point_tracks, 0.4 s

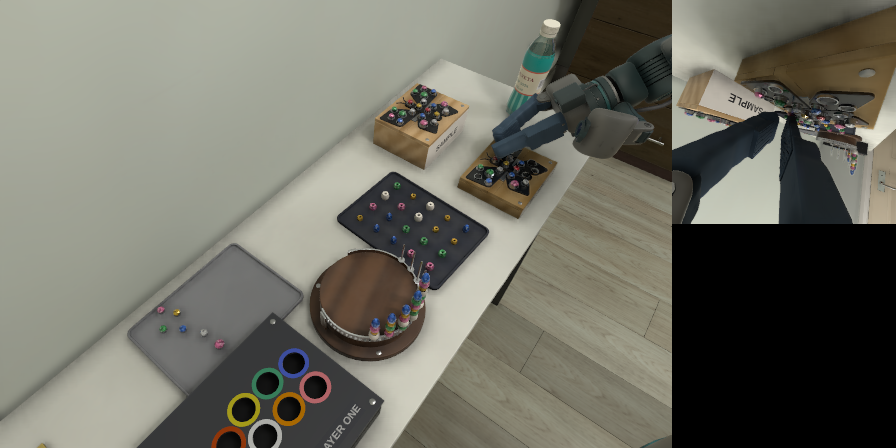R 272 -128 754, -85 41 33, 13 77 -62, 9. Base. Camera 565, 0 -63 -78
0: (573.2, 110.7, 0.715)
1: (496.0, 140.3, 0.763)
2: (502.2, 151.9, 0.745)
base: (0.000, 0.000, 0.000)

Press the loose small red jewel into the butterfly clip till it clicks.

0: (576.3, 101.7, 0.698)
1: (497.4, 132.9, 0.747)
2: (503.9, 144.8, 0.729)
